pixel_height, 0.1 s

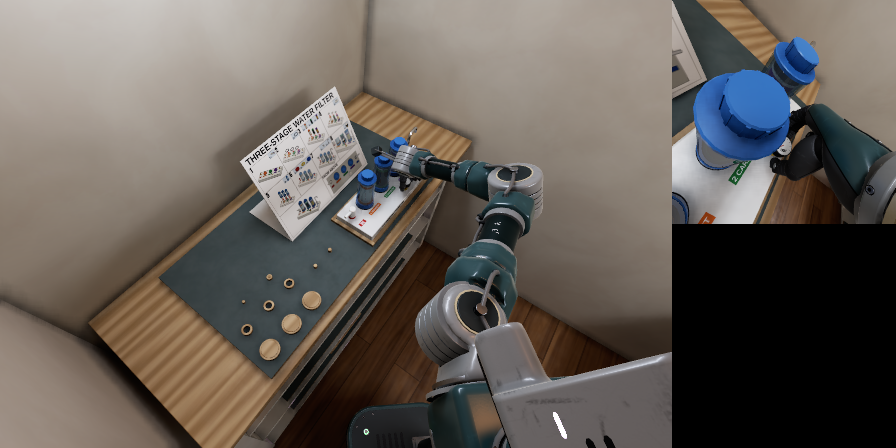R 232 883 774, -1 100 -1, 51 1 86, 39, tips 15 20 124, 24 73 125, 6 73 125, -9 40 66, -22 39 59. Base. Camera 954, 0 82 57, 100 0 0

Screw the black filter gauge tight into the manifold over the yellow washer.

R405181072501452501500t500500500i500500500m500500500r500500500l500500500
